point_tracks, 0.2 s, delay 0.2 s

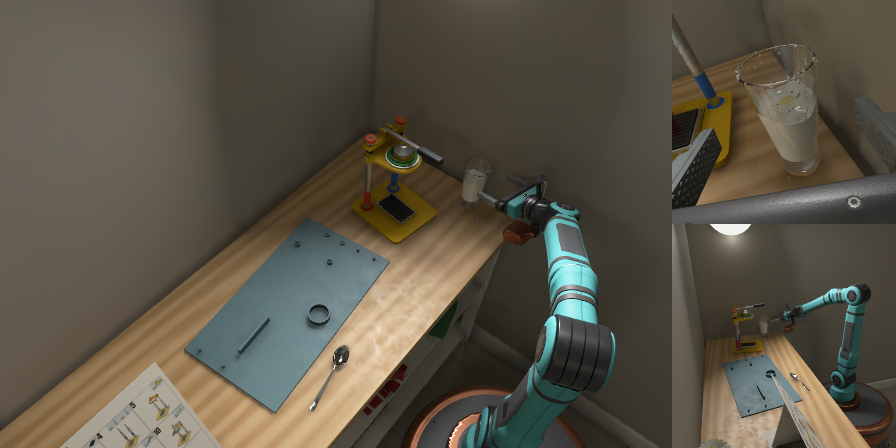R 462 -107 1645, -55 -45 70, 82 -44 36, 105. Base. Camera 1347, 0 -64 -77
0: (527.7, 203.6, 1.561)
1: (479.2, 195.0, 1.623)
2: (510.4, 177.0, 1.668)
base: (0.000, 0.000, 0.000)

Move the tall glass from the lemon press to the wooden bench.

0: (514.0, 195.5, 1.593)
1: (466.9, 187.4, 1.655)
2: (497.9, 169.9, 1.700)
